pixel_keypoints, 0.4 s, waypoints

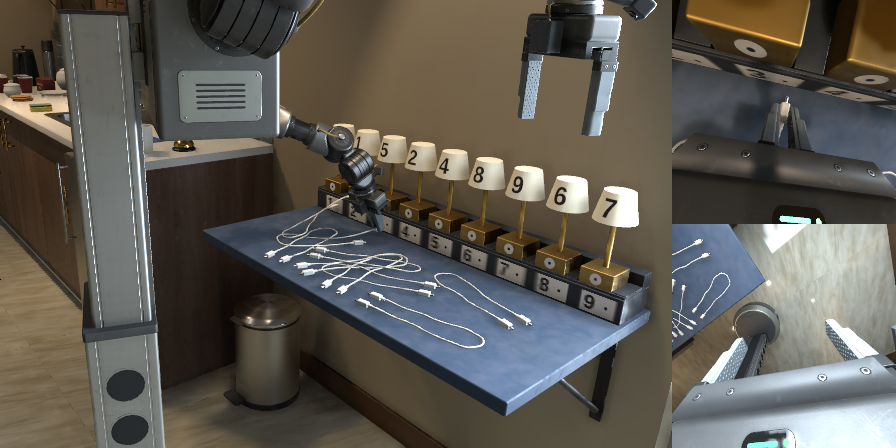R 276 -134 750, -3 94 33, 35 32 -88, 110. L 120 3 1720, 32 75 58, 65 27 -71, 12. Base. Camera 604, 3 -94 -33

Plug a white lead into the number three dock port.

R735189500 L530450503543501505539498500
